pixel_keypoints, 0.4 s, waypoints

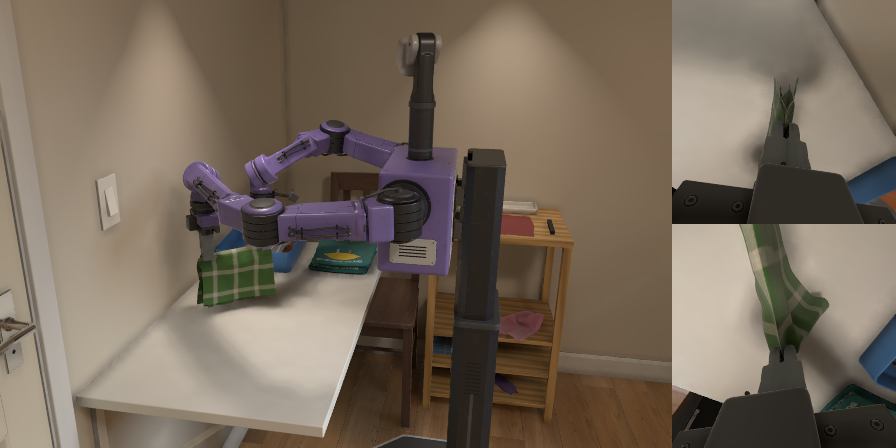R -199 58 1711, 0 95 31, -49 -27 83, 2. L -342 83 1634, 0 95 31, -48 -27 83, 3. Base. Camera 1526, 0 -95 -31

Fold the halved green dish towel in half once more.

R416463518421525519414522519 L369483491370546490374548496 B500500500
